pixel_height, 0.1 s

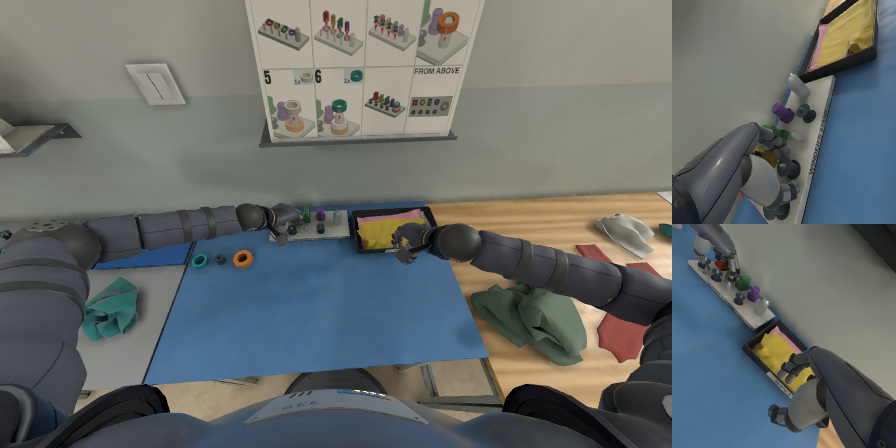R 188 549 328, 0 100 0, -28 0 96, 39, tips 15 20 125, 24 74 126, 6 74 126, -10 40 66, -21 39 59. L -152 623 465, -3 99 16, -64 10 -76, 39, tips 15 -19 124, 23 -73 125, 6 -74 125, -10 -40 65, -22 -40 58. Base. Head 0 52. Camera 657, 0 79 62, 100 0 0

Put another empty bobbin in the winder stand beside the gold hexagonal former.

R401251108500500500501t500500500l500500500 L291227041500500500503t501503500i500499500m500500500r500500501l500500501 B500500500 E500500
